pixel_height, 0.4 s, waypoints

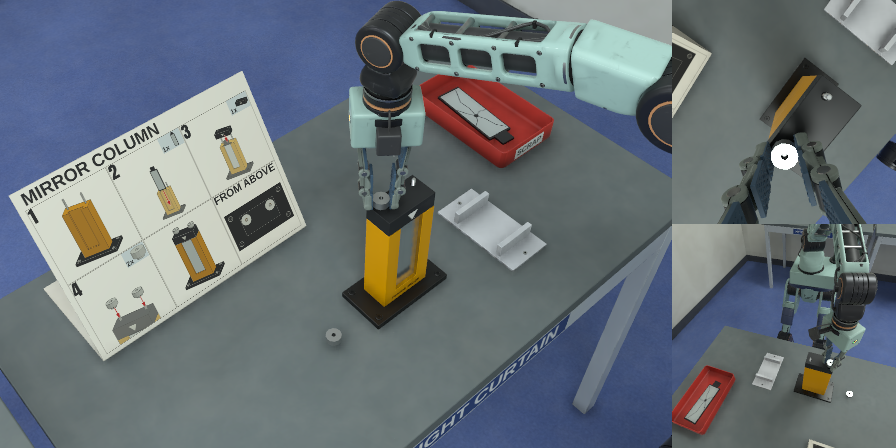R 64 884 832, 0 100 2, 100 0 5, 24. Base. Camera 1128, 0 75 66, 100 0 0

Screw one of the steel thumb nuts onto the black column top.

R381195246498597501476 B500500500
